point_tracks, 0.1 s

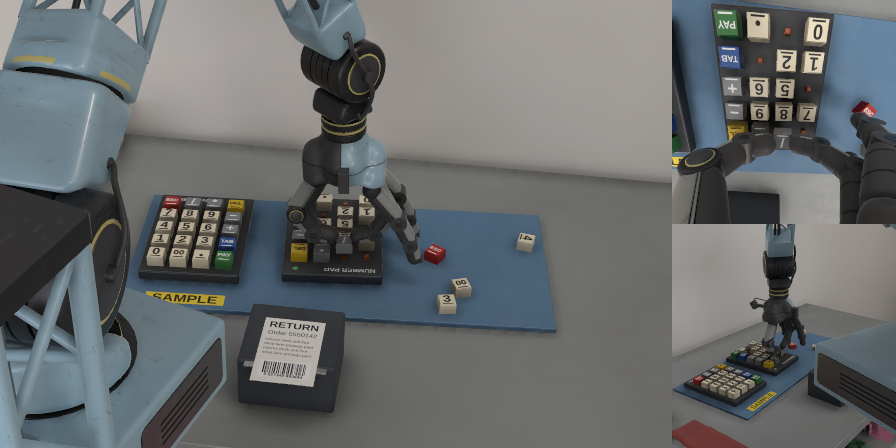R 14 22 1581, 2 81 58, 100 0 -3, 15, tips 0 -22 159, 30 95 175, 0 16 161, -30 96 176. Camera 998, 3 -81 -58
0: (343.5, 166.6, 1.511)
1: (332.3, 238.4, 1.582)
2: (357.0, 238.4, 1.581)
3: (0.000, -0.022, 0.159)
4: (0.030, 0.095, 0.175)
5: (0.000, 0.016, 0.161)
6: (-0.030, 0.096, 0.176)

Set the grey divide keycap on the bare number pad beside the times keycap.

0: (343.4, 169.2, 1.514)
1: (337.4, 240.7, 1.584)
2: (351.6, 240.7, 1.583)
3: (0.000, -0.012, 0.153)
5: (0.000, 0.002, 0.153)
6: (-0.030, 0.095, 0.176)
